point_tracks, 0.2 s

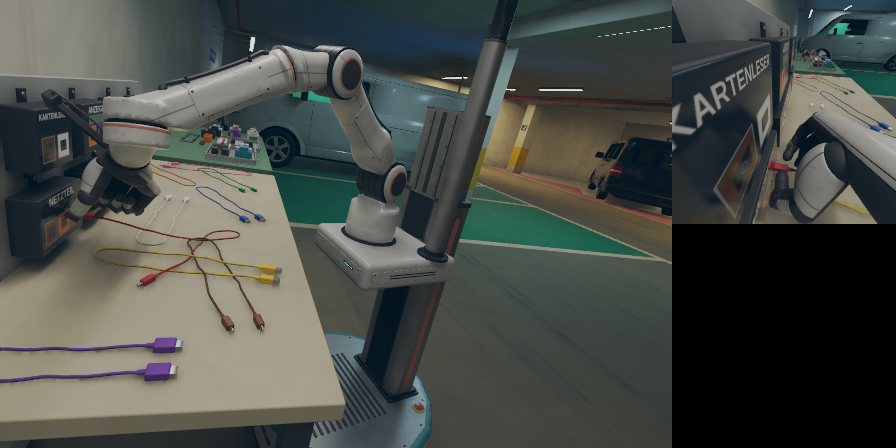R -491 -19 692, -67 72 19, -9 -33 94, 9, tips 24 45 155, 25 89 156, 9 62 105, -14 58 92, -31 56 84. Base. Camera 1210, 18 -93 -31
0: (117.5, 167.4, 0.668)
1: (79.4, 215.7, 0.678)
2: (88.0, 211.2, 0.705)
3: (0.024, 0.045, 0.155)
4: (0.025, 0.089, 0.156)
5: (0.009, 0.062, 0.105)
6: (-0.014, 0.058, 0.092)
7: (-0.031, 0.056, 0.084)
base: (0.000, 0.000, 0.000)

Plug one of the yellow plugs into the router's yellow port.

0: (123.9, 160.7, 0.665)
1: (85.5, 209.3, 0.674)
2: (93.9, 205.0, 0.702)
3: (0.024, 0.044, 0.154)
4: (0.024, 0.088, 0.156)
6: (-0.014, 0.057, 0.094)
7: (-0.030, 0.055, 0.085)
